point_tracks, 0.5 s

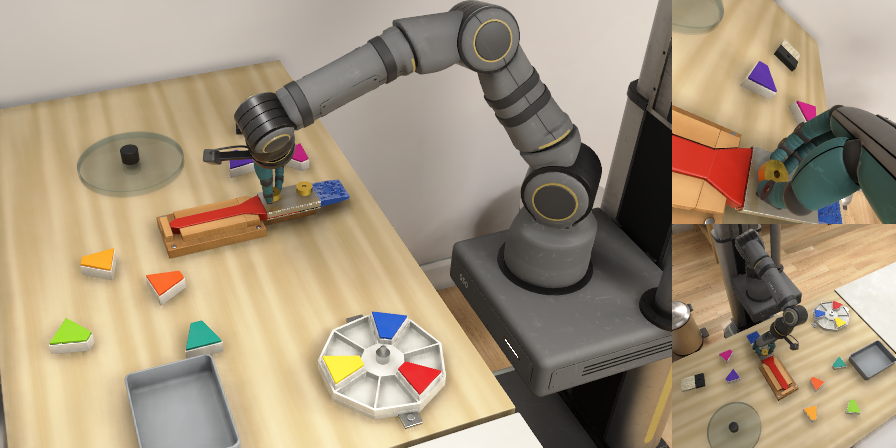R -100 -51 1324, -1 78 62, 7 -62 78, 18, tips 14 25 104, 18 55 105, 3 55 105. Base. Camera 843, 0 -78 -63
0: (266.7, 122.8, 1.249)
1: (268.3, 197.3, 1.309)
2: (271.4, 182.6, 1.339)
3: (0.014, 0.025, 0.104)
4: (0.018, 0.055, 0.105)
5: (0.003, 0.055, 0.105)
base: (0.000, 0.000, 0.000)

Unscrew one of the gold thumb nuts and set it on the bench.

0: (268.2, 123.7, 1.247)
1: (278.1, 193.0, 1.318)
2: (265.8, 188.3, 1.327)
3: (0.014, 0.038, 0.100)
4: (0.018, 0.046, 0.102)
5: (0.003, 0.051, 0.103)
